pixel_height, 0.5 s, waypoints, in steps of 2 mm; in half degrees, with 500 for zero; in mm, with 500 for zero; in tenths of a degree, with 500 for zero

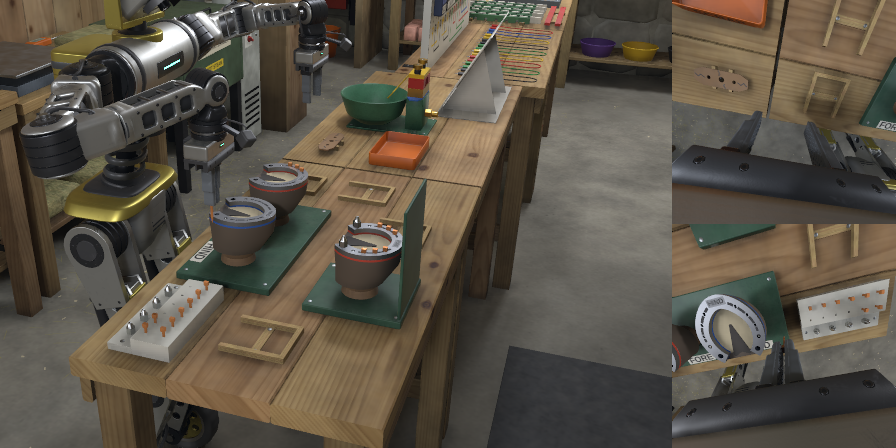R -217 602 1314, -1 100 0, -31 0 -95, 5. L -49 590 1930, 0 100 0, -34 0 -94, 60. Base. Camera 1653, 1 44 90, 100 -2 0

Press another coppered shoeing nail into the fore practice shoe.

R263155533500500500495 L311093532 B500500500
